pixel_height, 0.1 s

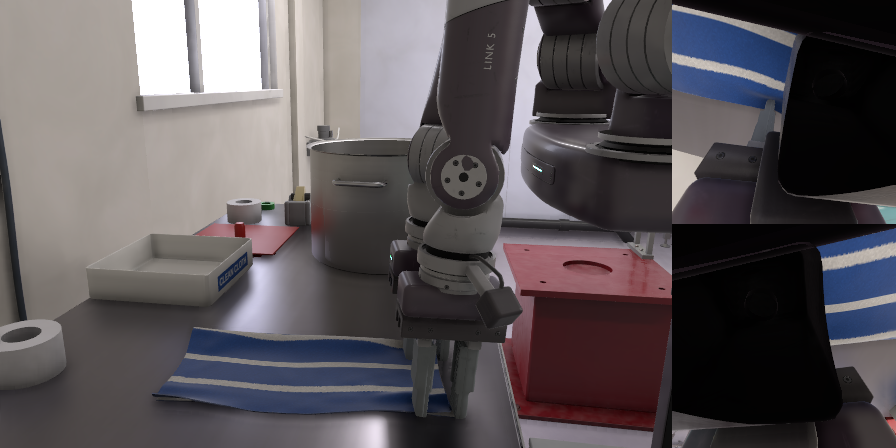R 104 301 587, -5 100 1, -100 -5 0, 27. L 99 300 473, -7 100 -2, 100 7 1, 27. Base. Camera 315, 0 25 97, 100 1 0

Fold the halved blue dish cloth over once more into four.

R420348009500500500492 L434402011500500500490 B500500500
